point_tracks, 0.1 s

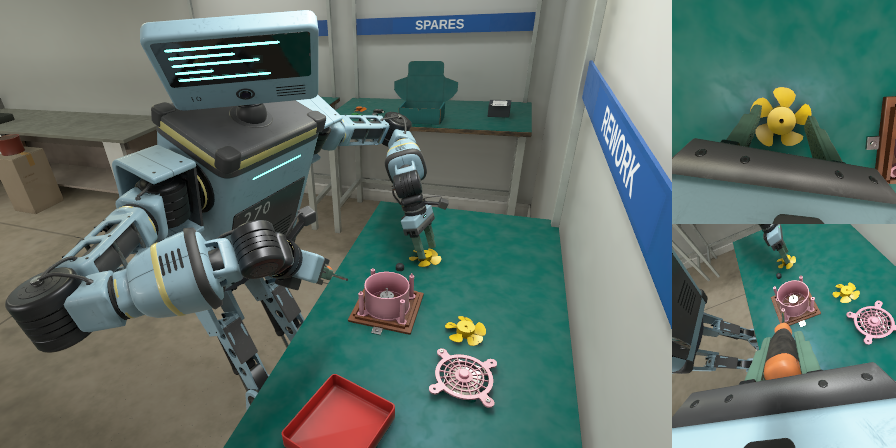R -34 93 855, 42 26 87, 86 20 -47, 30. L 269 75 1300, 32 90 29, -57 43 -70, 61. Base. Camera 751, -6 -87 -49
0: (286.0, 259.1, 0.751)
1: (306.9, 267.3, 0.867)
2: (328.4, 273.7, 0.844)
10: (415.0, 211.5, 1.264)
11: (419.7, 254.7, 1.271)
12: (431.3, 241.9, 1.328)
base: (0.000, 0.000, 0.000)

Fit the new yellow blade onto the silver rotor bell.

0: (285.8, 259.0, 0.750)
1: (313.1, 269.0, 0.860)
2: (321.7, 271.6, 0.850)
10: (414.8, 214.1, 1.270)
11: (419.6, 257.1, 1.277)
12: (431.2, 244.3, 1.333)
